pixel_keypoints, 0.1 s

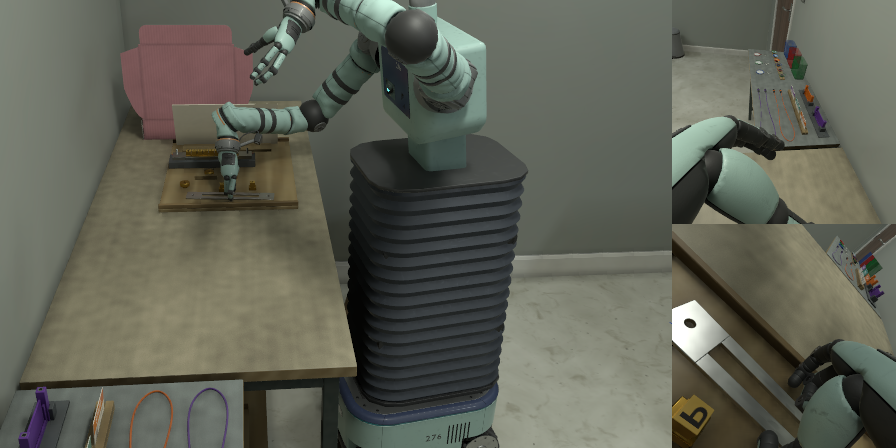R -268 -71 1973, -2 89 46, 2 46 -89, 29, tips 13 11 91, 13 68 91, 5 37 63. L -161 -307 1461, -79 56 25, -23 -65 72, 81, tips 13 10 103, 18 -89 104, 3 -89 105. Base. Camera 860, 2 -89 -46

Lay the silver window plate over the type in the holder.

R394396501397453503395467499t500499500i500500500m500500500 L465203500 B500500500
